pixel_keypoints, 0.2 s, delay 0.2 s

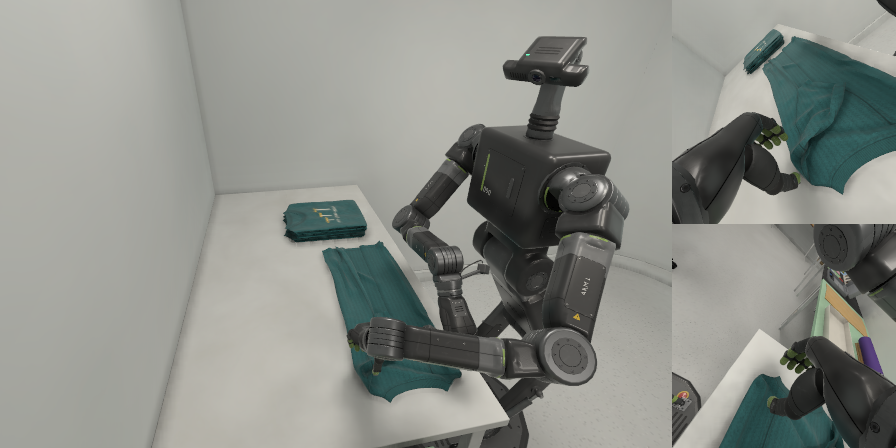R 304 309 870, 0 88 48, 19 47 -86, 53, tips 15 13 124, 21 81 125, 4 81 125, -12 81 122, -28 83 109. L 87 325 845, -1 85 53, 19 52 -83, 53, tips 15 -13 125, 21 -81 125, 4 -81 125, -12 -81 122, -27 -83 109. Base. Camera 784, 0 -88 -48

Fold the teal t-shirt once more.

R625647526610683520622714529t500500500i500501500m500501500r500501500l500501500 L537665525537731528530698519i500500500m500500500r500500500l500500500 B500500500
